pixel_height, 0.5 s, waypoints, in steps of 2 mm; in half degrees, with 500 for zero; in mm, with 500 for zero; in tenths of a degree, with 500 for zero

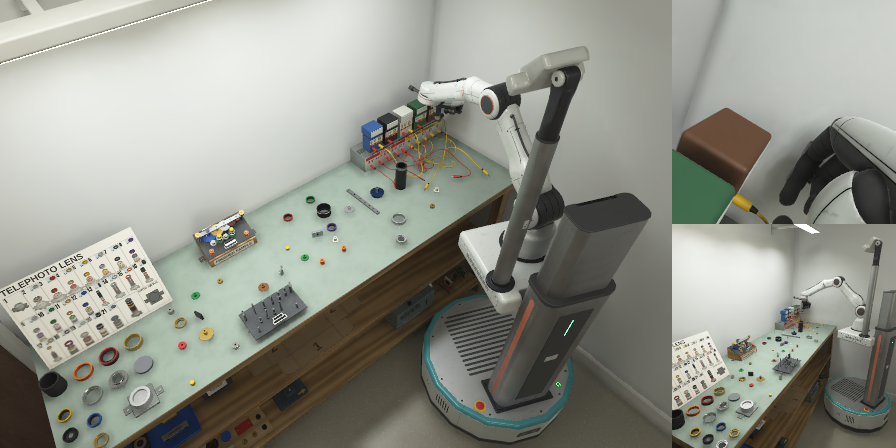R 418 1144 1759, 8 96 26, 75 -23 62, 2, tips 23 50 154, 26 84 157, 9 61 98, -14 60 84, -31 57 77. Base. Camera 2110, -5 72 69, 100 7 0

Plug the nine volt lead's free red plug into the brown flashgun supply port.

R449126476453460530504t500498500i499502500m500500507r500496509l501501504 B500500500
